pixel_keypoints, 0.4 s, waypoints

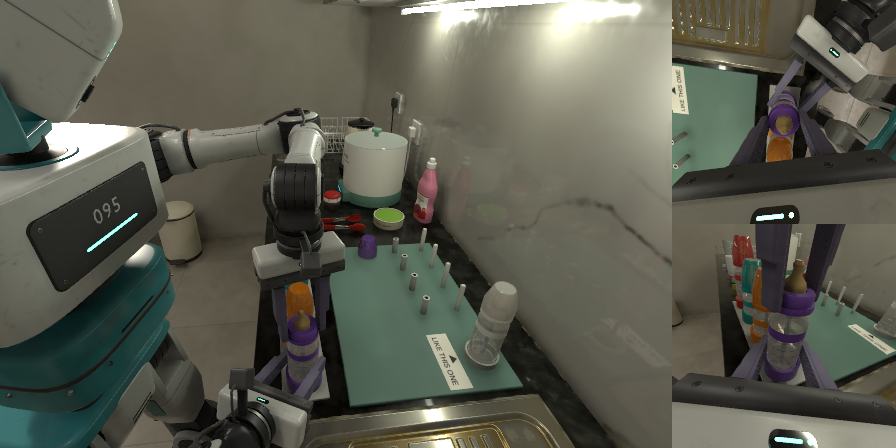R -59 250 618, 31 -14 94, 94 20 -28, 54. L -57 174 572, -3 86 51, -91 19 -36, 55. Base. Camera 589, 3 -86 -51

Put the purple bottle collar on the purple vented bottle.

R435762500452694498483709503 L464570501448645541484659464 B500500500
